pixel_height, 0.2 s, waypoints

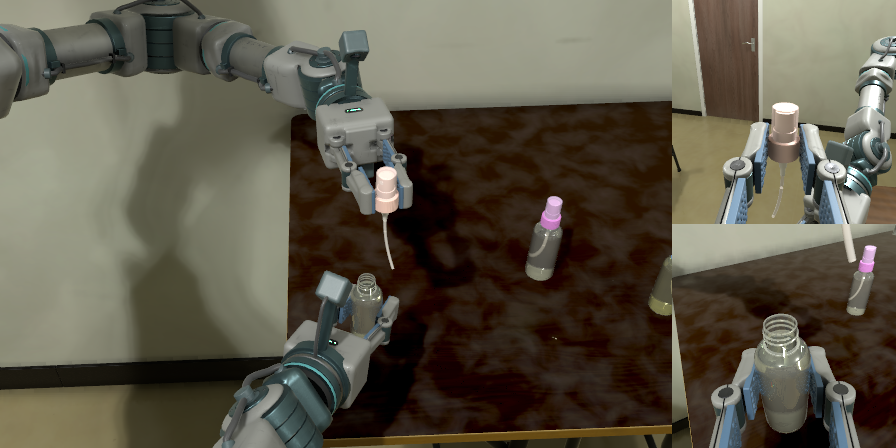R 23 597 532, 40 26 88, 91 0 -41, 33. L 35 433 525, 22 -8 -97, -97 0 -22, 22. Camera 717, -1 67 74, 100 2 0

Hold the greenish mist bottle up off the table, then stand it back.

R379310127499514500494 L383191284500500500494
